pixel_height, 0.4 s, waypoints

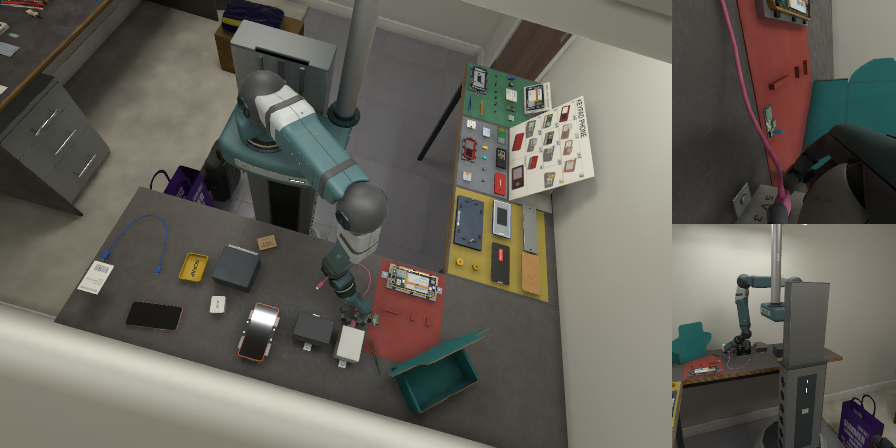R 201 1061 157, -15 76 -63, 98 3 -19, 4, tips 19 33 106, 19 60 108, 6 45 63. Base. Camera 1102, 12 89 43, 99 -14 0

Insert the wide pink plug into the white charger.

R352326040500500500496t500519488i503480487m500500500 B500500500
